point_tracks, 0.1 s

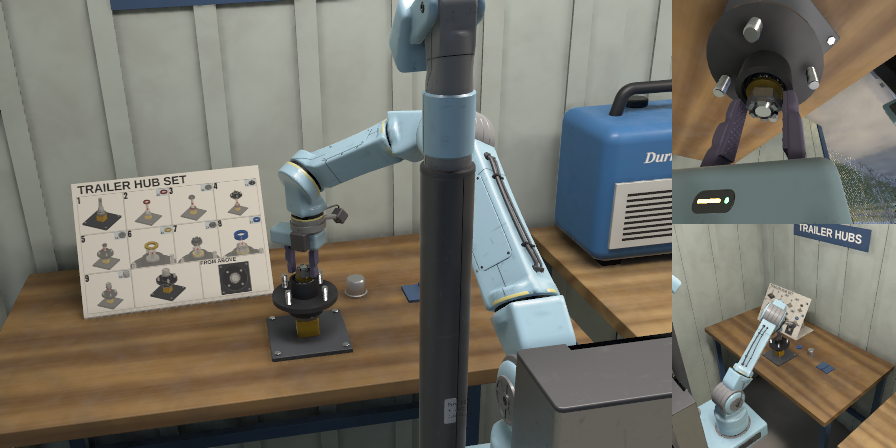R -48 90 1413, 5 92 39, 88 14 -45, 39. Base. Camera 791, -4 -92 -39
0: (306.3, 212.4, 1.366)
1: (297.4, 266.5, 1.426)
2: (323.7, 271.7, 1.399)
base: (0.000, 0.000, 0.000)

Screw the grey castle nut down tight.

0: (307.1, 211.5, 1.370)
1: (296.3, 266.8, 1.425)
2: (325.1, 269.4, 1.409)
